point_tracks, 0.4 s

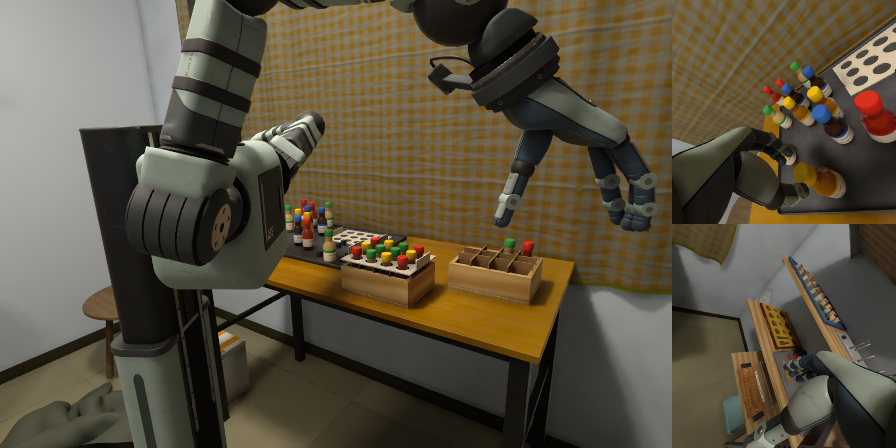R 197 -7 343, 4 96 26, 99 -1 -11, 81, tips 13 -10 103, 18 89 104, 3 90 105, -11 90 102. L -231 -37 1417, 5 96 27, -11 28 -95, 34, tips 13 -16 105, 20 -63 105, 5 -63 106, -9 -34 55. Base. Camera 472, -4 -96 -27
0: (577.8, 68.1, 0.312)
1: (501.0, 215.6, 0.349)
2: (622.5, 213.9, 0.338)
3: (0.013, -0.010, 0.103)
4: (0.018, 0.089, 0.104)
5: (0.003, 0.090, 0.105)
6: (-0.011, 0.090, 0.102)
10: (267.5, 179.7, 1.384)
11: (268.8, 214.6, 1.391)
12: (272.8, 210.8, 1.443)
13: (0.013, -0.016, 0.105)
14: (0.020, -0.063, 0.105)
15: (0.005, -0.063, 0.106)
16: (-0.009, -0.034, 0.055)
base: (0.000, 0.000, 0.000)

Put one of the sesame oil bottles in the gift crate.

0: (577.6, 68.1, 0.311)
1: (500.9, 215.6, 0.349)
2: (622.5, 213.9, 0.338)
10: (267.8, 184.3, 1.389)
11: (269.1, 219.1, 1.396)
12: (273.1, 215.1, 1.448)
16: (-0.009, -0.034, 0.056)
